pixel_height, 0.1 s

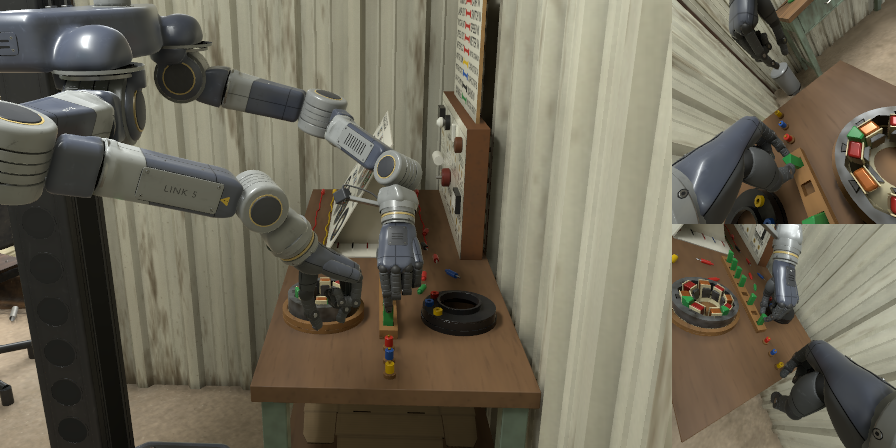R -15 465 903, 0 100 0, 85 0 53, 13, tips 15 27 124, 15 67 126, 6 43 74, -10 40 66, -21 39 60. L 87 524 1074, 0 100 0, 6 0 100, 3, tips 15 -34 124, 16 -59 125, 6 -44 70, -10 -40 62, -21 -40 56. Base. Camera 583, 0 33 94, 100 1 0

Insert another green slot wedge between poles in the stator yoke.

R328317119500500500499t500500500i500500500m500499499r500500500l500500500 L388299064500500500497t501492498i501507498m500500497r500500497l500500499 B500500500
